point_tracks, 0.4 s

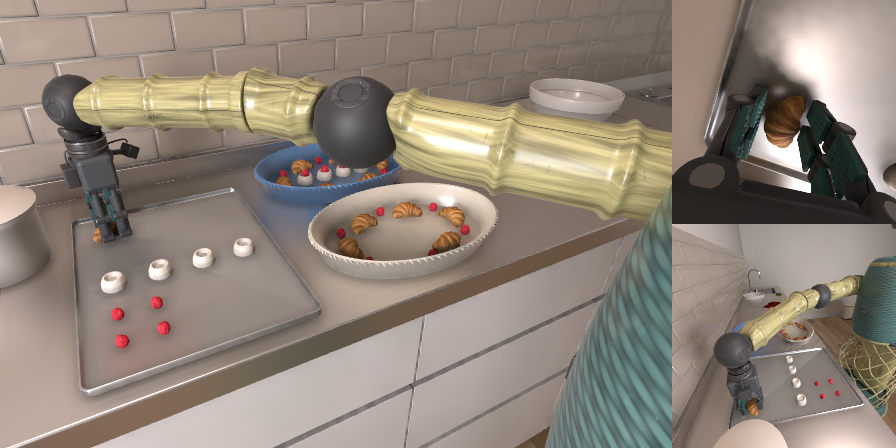R -423 0 850, 1 85 53, 59 42 -69, 44. Base. Camera 475, 1 -85 -53
0: (92.5, 164.4, 0.787)
1: (106.8, 215.8, 0.872)
2: (115.2, 230.1, 0.828)
base: (0.000, 0.000, 0.000)

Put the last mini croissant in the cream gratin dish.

0: (92.7, 164.5, 0.787)
1: (107.4, 216.7, 0.869)
2: (114.8, 229.2, 0.831)
